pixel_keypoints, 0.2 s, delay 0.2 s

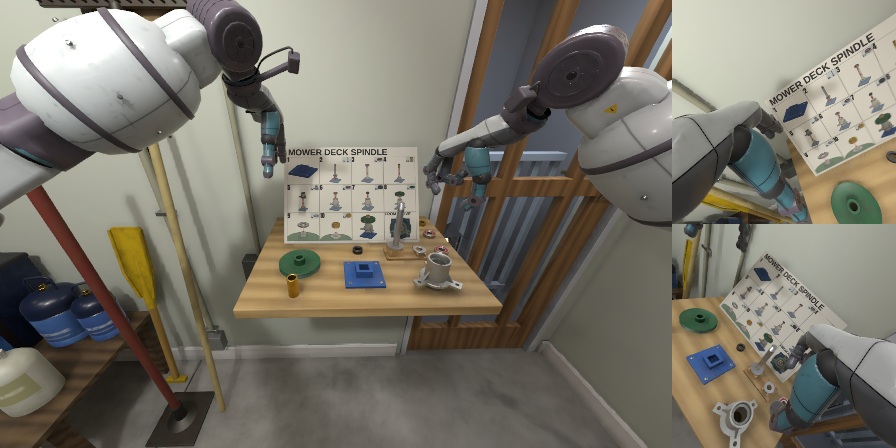R 244 -56 483, -2 88 48, -42 -44 79, 37, tips 22 17 147, 24 94 140, 8 55 93. L -149 -148 543, 0 88 47, 5 47 -88, 119, tips 22 14 152, 30 -130 154, 6 -130 154. Camera 381, 0 -88 -47

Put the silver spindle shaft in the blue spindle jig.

R582379646579459656564450614t502513486i501491496m500500500 L431325501432418501443399500
